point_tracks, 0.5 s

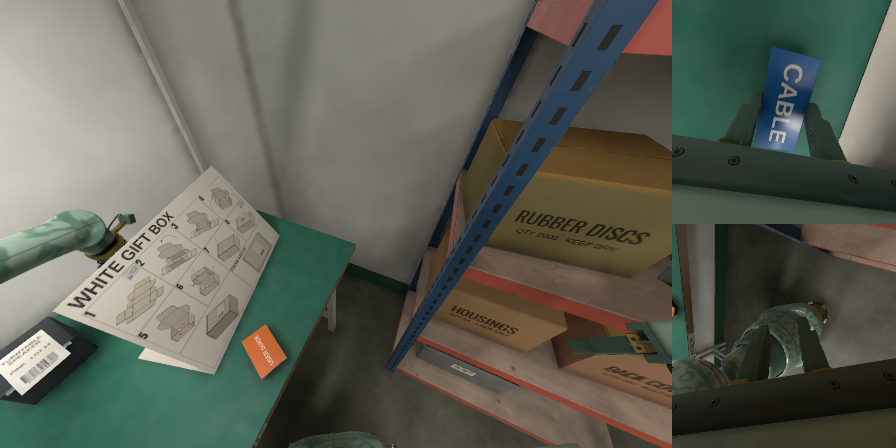R 412 204 371, -44 46 77, 90 25 36, 28. L -519 131 626, 4 57 82, 98 14 -14, 45. Base. Camera 587, 0 -71 -70
0: (708.1, 341.9, 0.279)
1: (576.2, 345.1, 0.363)
2: (590.6, 346.6, 0.380)
10: (112.7, 249.6, 0.528)
11: (159.3, 271.9, 0.621)
12: (139.2, 268.1, 0.630)
base: (0.000, 0.000, 0.000)

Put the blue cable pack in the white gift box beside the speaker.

0: (708.2, 342.1, 0.279)
1: (576.3, 345.3, 0.363)
2: (590.8, 346.8, 0.380)
10: (98.3, 193.3, 0.458)
11: (152.6, 227.7, 0.553)
12: (128.0, 226.4, 0.557)
